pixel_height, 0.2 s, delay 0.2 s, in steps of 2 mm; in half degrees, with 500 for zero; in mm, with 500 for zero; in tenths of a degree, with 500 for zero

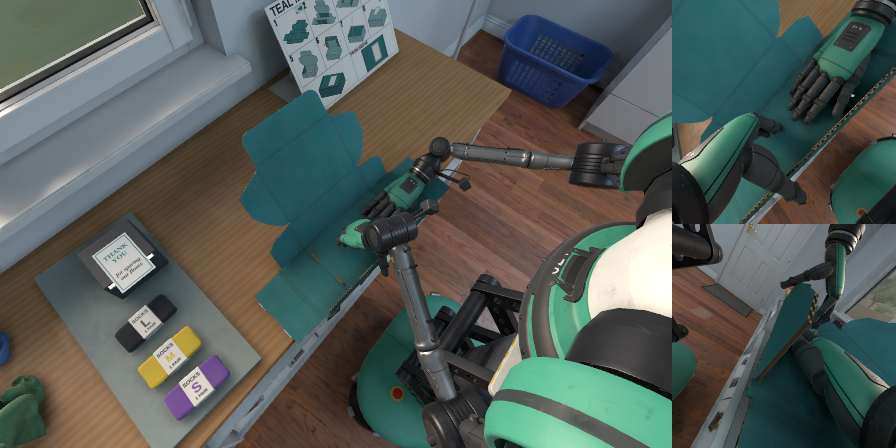R 171 814 427, -27 92 -27, -64 -38 -67, 30, tips 56 104 74, 27 143 97, 4 154 101, -18 146 96, -40 123 85. L 98 727 300, 16 96 -23, 53 -28 -80, 96, tips 14 10 124, 21 -102 125, 4 -107 125, -13 -107 122, -28 -105 102. Base. Camera 1545, 3 89 46, 100 -3 0

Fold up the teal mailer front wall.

R391224359505498495485t499501500i502492508m505482517r500499502l500499501 L370256402493496496490t502497501i500496499m500500500r500500500 B500500500
